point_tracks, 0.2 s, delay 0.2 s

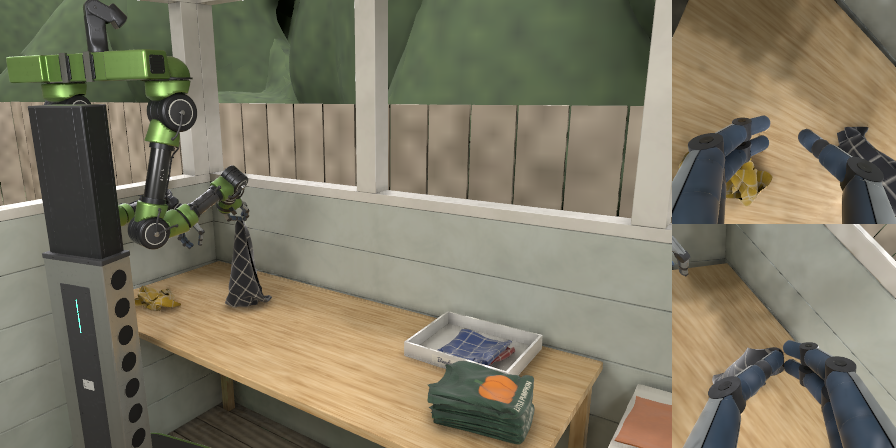R -361 -28 2118, 23 40 89, 85 -53 2, 0, tips 0 -9 147, 12 8 148, -12 7 149. L -606 83 2389, 27 92 29, 94 -19 -28, 30, tips 0 24 145, 12 -23 147, -12 -23 146. Base. Camera 1659, -2 -97 -25
0: (227.6, 202.1, 2.011)
1: (237.9, 217.1, 2.118)
2: (242.4, 214.3, 2.118)
3: (0.000, -0.009, 0.147)
4: (0.012, 0.008, 0.148)
5: (-0.012, 0.007, 0.149)
10: (183.8, 216.7, 2.354)
11: (198.7, 241.3, 2.382)
12: (188.6, 243.5, 2.396)
13: (0.000, 0.024, 0.145)
14: (0.012, -0.023, 0.147)
15: (-0.012, -0.023, 0.146)
base: (0.000, 0.000, 0.000)

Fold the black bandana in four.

0: (226.9, 205.7, 2.003)
1: (236.9, 221.0, 2.109)
2: (241.4, 218.1, 2.110)
3: (0.000, 0.005, 0.141)
4: (0.012, -0.003, 0.144)
5: (-0.012, -0.006, 0.144)
13: (0.000, 0.024, 0.146)
14: (0.012, -0.024, 0.147)
